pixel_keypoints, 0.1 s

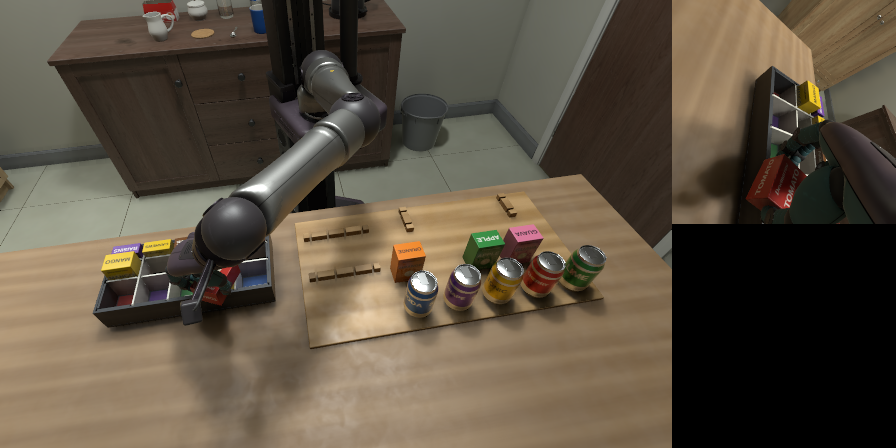R -222 108 636, 7 52 85, -97 -17 19, 46, tips 15 15 124, 24 77 125, 6 77 125, -10 41 63, -21 39 57. Base. Camera 623, -3 -67 -74

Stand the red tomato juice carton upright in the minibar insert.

R341541495386593497359585493t502514498i499491499m500492498r500500498l501500497
